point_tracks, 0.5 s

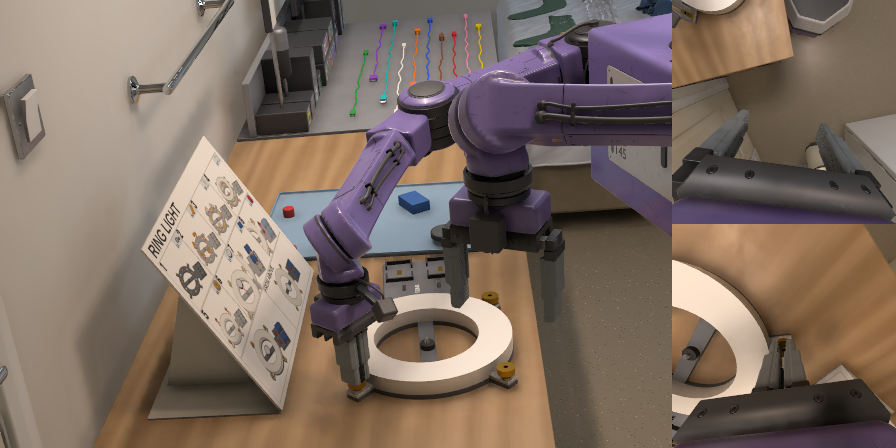R 26 205 1547, 12 90 41, -67 38 -64, 9. L 181 81 1195, 11 90 41, 87 11 -48, 94. Base. Camera 868, -12 -90 -41
0: (344.0, 294.9, 1.498)
1: (360.7, 366.3, 1.557)
2: (347.0, 375.9, 1.538)
10: (498.2, 195.9, 1.146)
11: (555.9, 306.3, 1.168)
12: (455.1, 291.2, 1.223)
base: (0.000, 0.000, 0.000)

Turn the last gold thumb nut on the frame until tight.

0: (343.9, 293.9, 1.497)
1: (350.7, 364.9, 1.560)
2: (356.7, 375.3, 1.534)
10: (498.0, 195.7, 1.145)
11: (555.7, 306.1, 1.168)
12: (454.9, 291.0, 1.222)
